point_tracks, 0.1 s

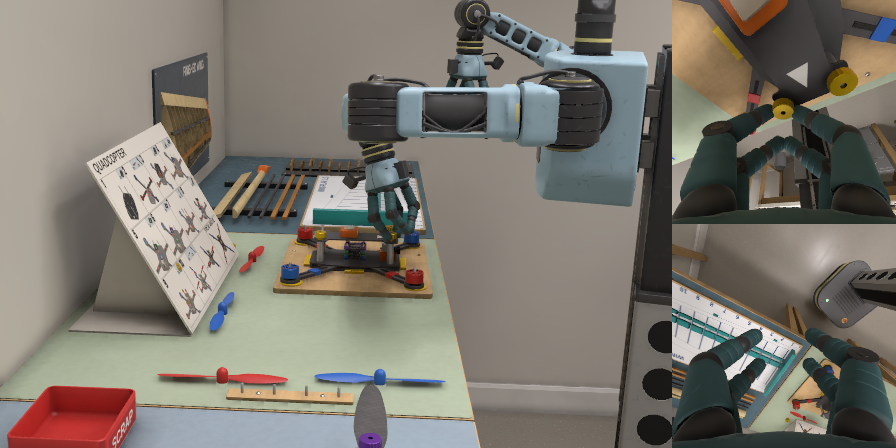R 294 -249 1961, -2 97 26, 45 24 -86, 42, tips 19 -29 131, 19 29 131, -19 29 131, -19 -29 131. L 118 12 1605, 27 96 4, 58 -19 79, 15, tips 18 15 130, 19 -17 131, -19 -6 127, -19 6 127. Base. Camera 509, 2 -97 -26
0: (468.1, 59.0, 1.930)
1: (457.0, 111.0, 1.988)
2: (472.8, 114.6, 1.935)
3: (0.019, -0.029, 0.131)
4: (0.019, 0.029, 0.131)
5: (-0.019, 0.029, 0.131)
6: (-0.019, -0.029, 0.131)
10: (381.5, 167.0, 1.601)
11: (403.8, 227.6, 1.619)
12: (394.0, 231.4, 1.591)
13: (0.018, 0.015, 0.130)
14: (0.019, -0.017, 0.131)
15: (-0.019, -0.006, 0.127)
16: (-0.019, 0.006, 0.127)
base: (0.000, 0.000, 0.000)

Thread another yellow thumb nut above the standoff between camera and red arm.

0: (468.0, 59.1, 1.931)
1: (456.9, 111.1, 1.988)
2: (472.8, 114.7, 1.935)
3: (0.019, -0.030, 0.131)
10: (388.4, 165.9, 1.610)
11: (399.0, 229.8, 1.602)
12: (388.8, 230.3, 1.596)
13: (0.018, 0.005, 0.126)
14: (0.019, 0.004, 0.122)
15: (-0.019, 0.002, 0.124)
16: (-0.019, -0.001, 0.123)
